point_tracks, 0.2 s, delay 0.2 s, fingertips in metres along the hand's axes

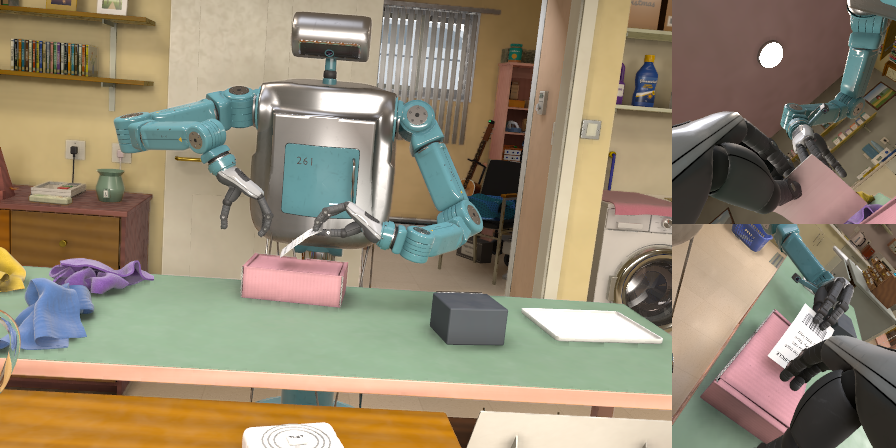R -212 7 1616, -13 97 19, 98 16 -14, 76, tips 15 1 124, 21 92 125, 4 92 125. L -37 12 1593, -94 34 9, 35 92 16, 0, tips 15 -43 124, 21 -54 125, 4 -53 125. Base. Camera 460, 8 -98 -18
0: (248.4, 174.3, 1.593)
1: (222.7, 222.6, 1.622)
2: (262.9, 229.3, 1.609)
3 thumb: (0.015, 0.001, 0.124)
4 index: (0.021, 0.092, 0.125)
5 middle: (0.004, 0.092, 0.125)
10: (368.8, 210.5, 1.582)
11: (320.3, 232.6, 1.595)
12: (317.2, 224.4, 1.591)
13 thumb: (0.015, -0.043, 0.124)
14 index: (0.021, -0.054, 0.125)
15 middle: (0.004, -0.053, 0.125)
base: (0.000, 0.000, 0.000)

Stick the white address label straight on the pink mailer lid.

0: (248.4, 174.4, 1.593)
1: (222.8, 222.7, 1.622)
2: (263.0, 229.3, 1.609)
10: (362.2, 212.9, 1.574)
11: (313.9, 234.4, 1.594)
12: (310.8, 226.1, 1.591)
13 thumb: (0.016, -0.053, 0.120)
14 index: (0.020, -0.046, 0.122)
15 middle: (0.004, -0.049, 0.123)
